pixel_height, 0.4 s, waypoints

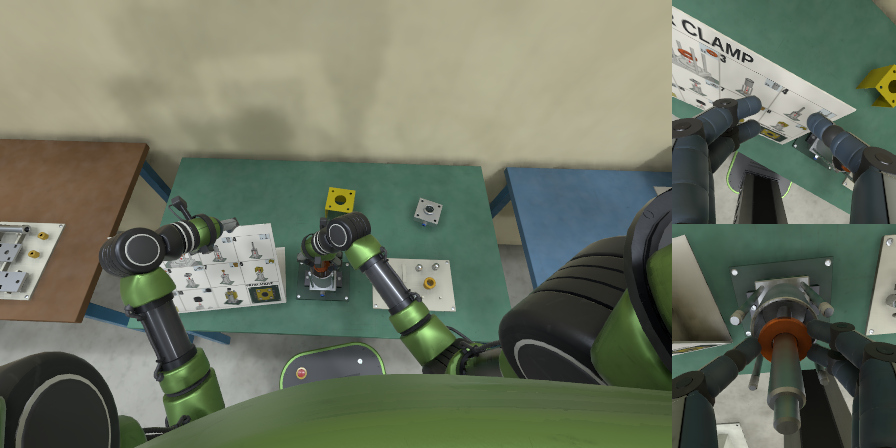R -41 833 294, 1 100 1, 100 -1 -4, 38, tips 0 -28 145, 12 27 147, -12 26 147. L -275 660 303, -6 92 40, 88 -14 46, 39, tips 0 29 146, 12 -27 146, -12 -28 146. Base. Camera 1001, 0 89 45, 100 0 0

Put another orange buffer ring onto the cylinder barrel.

R321265155500500500485t500509498i500492498m500494499 L217234341500500500501t500500500i500500500m500499500 B500500500
